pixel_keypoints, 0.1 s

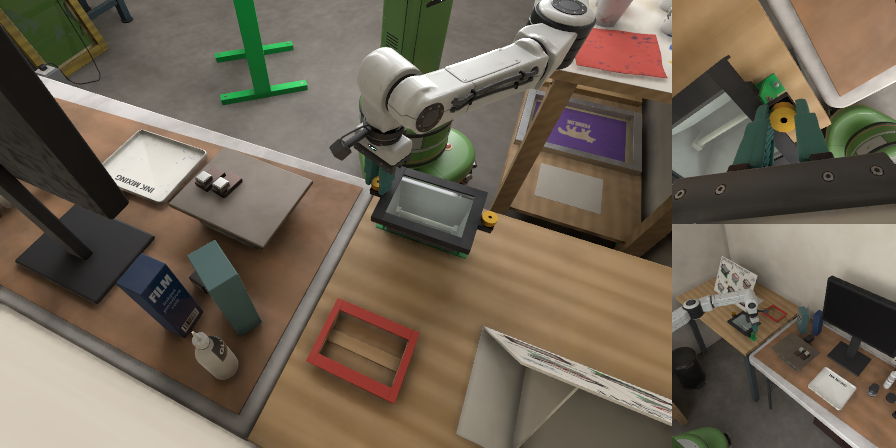R 84 -83 748, 3 58 81, -68 -59 44, 25. Base. Camera 692, -3 -58 -81

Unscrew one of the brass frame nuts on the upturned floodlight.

R546366500545440508537432493 B500500500
